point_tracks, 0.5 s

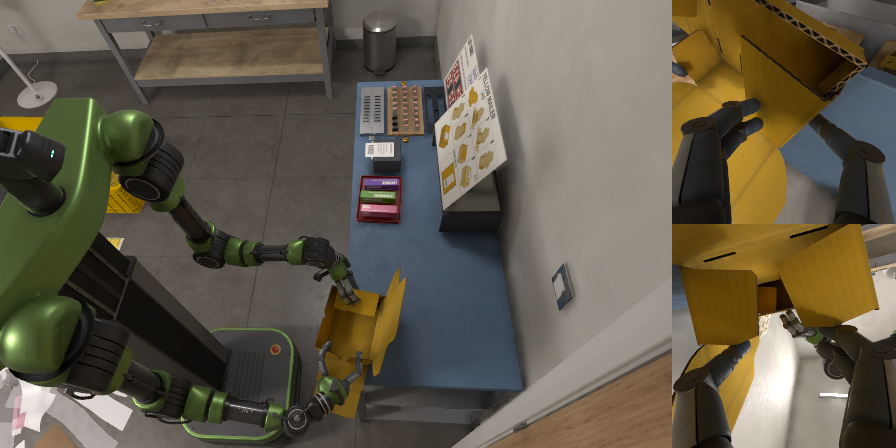R 22 379 1264, 26 -74 62, -96 -24 12, 75, tips 0 -47 145, 12 46 147, -12 45 147. L 61 228 1376, 49 80 35, 10 -45 89, 51, tips 0 36 145, 12 -34 147, -12 -31 147. Base. Camera 2155, -9 -54 -83
0: (331.6, 390.3, 1.190)
1: (357.9, 355.0, 1.258)
2: (327.1, 346.1, 1.269)
3: (0.000, -0.047, 0.145)
4: (0.012, 0.046, 0.147)
5: (-0.012, 0.045, 0.147)
10: (335.4, 265.1, 1.334)
11: (354.4, 287.0, 1.407)
12: (353.1, 300.1, 1.344)
13: (0.000, 0.036, 0.145)
14: (0.012, -0.034, 0.147)
15: (-0.012, -0.031, 0.147)
base: (0.000, 0.000, 0.000)

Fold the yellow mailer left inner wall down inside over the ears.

0: (331.8, 390.8, 1.193)
1: (348.0, 352.7, 1.265)
2: (337.0, 349.5, 1.269)
3: (0.000, -0.010, 0.137)
4: (0.012, 0.015, 0.142)
5: (-0.012, 0.014, 0.142)
10: (335.5, 265.4, 1.335)
11: (354.4, 287.5, 1.407)
12: (353.1, 300.1, 1.346)
13: (0.000, 0.034, 0.145)
14: (0.012, -0.031, 0.146)
15: (-0.012, -0.030, 0.147)
